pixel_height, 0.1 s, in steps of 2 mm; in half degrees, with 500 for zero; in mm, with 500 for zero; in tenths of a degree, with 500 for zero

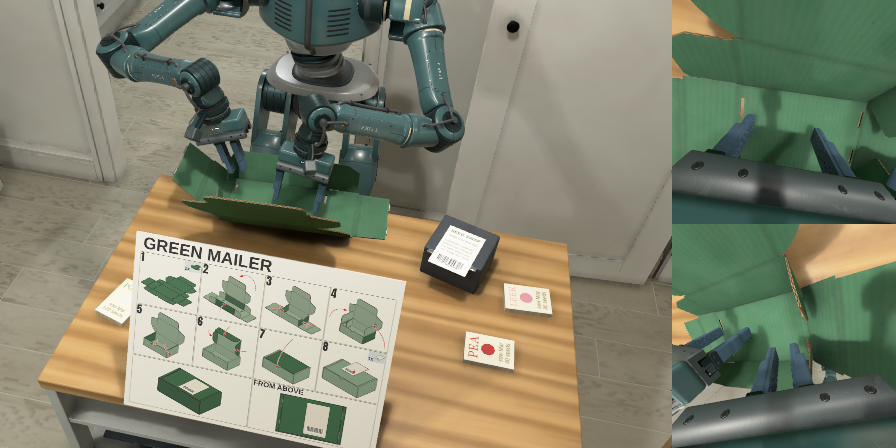R -161 924 1108, 31 94 -12, -94 32 12, 17. L -32 976 1064, -18 97 -17, -97 -14 22, 78. Base. Camera 1895, 4 70 71, 100 -5 0

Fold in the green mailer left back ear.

R255181473492502528540 L319198464513497524460
